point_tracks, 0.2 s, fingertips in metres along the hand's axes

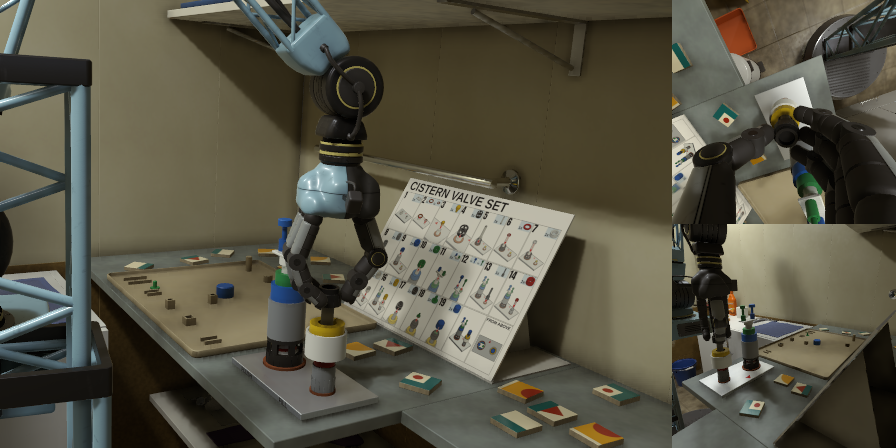R -6 89 998, -7 98 19, -98 -4 -17, 31, tips 0 -25 175, 30 20 176, 0 29 178, -30 21 176. Base. Camera 447, 6 -98 -19
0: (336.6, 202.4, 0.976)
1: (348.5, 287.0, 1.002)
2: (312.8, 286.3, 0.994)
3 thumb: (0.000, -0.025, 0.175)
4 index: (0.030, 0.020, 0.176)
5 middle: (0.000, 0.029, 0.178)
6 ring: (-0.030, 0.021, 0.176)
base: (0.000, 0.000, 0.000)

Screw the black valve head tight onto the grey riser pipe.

0: (336.6, 202.6, 0.975)
1: (343.1, 288.2, 0.995)
2: (317.9, 285.6, 0.999)
3 thumb: (0.000, -0.016, 0.172)
4 index: (0.030, 0.019, 0.176)
5 middle: (0.000, 0.020, 0.176)
6 ring: (-0.030, 0.020, 0.176)
